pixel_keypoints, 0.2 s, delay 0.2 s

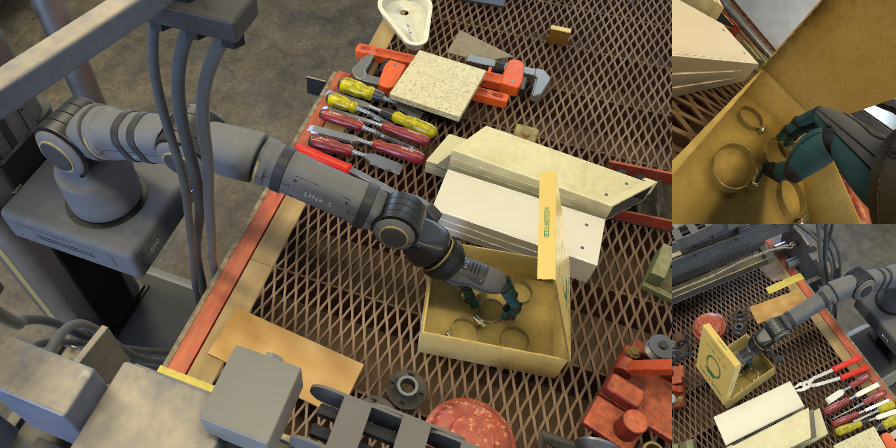R 236 126 925, 27 66 70, 87 14 -47, 35, tips 13 14 104, 18 61 105, 4 62 106. Camera 846, 0 -59 -80

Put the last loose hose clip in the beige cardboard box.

R645548499635616501673628498t500499500i500501500m500501500
